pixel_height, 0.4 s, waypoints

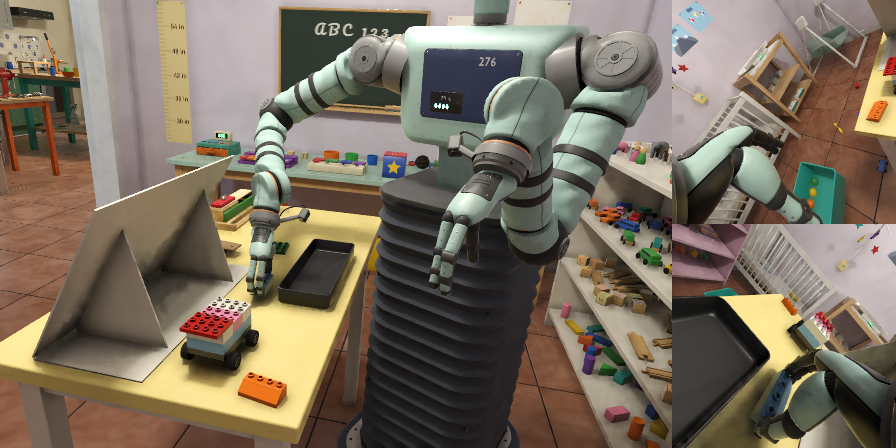R -130 430 832, 0 100 0, -16 0 -99, 58, tips 13 5 105, 18 75 105, 3 75 105. L 153 213 473, 0 100 0, 61 0 79, 81, tips 13 10 103, 18 -89 104, 3 -90 105. Base. Camera 457, 2 33 94, 100 -5 0

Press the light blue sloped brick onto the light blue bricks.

R259246113500549499486t502531495i499478498m500489499 L456266244 B500500500
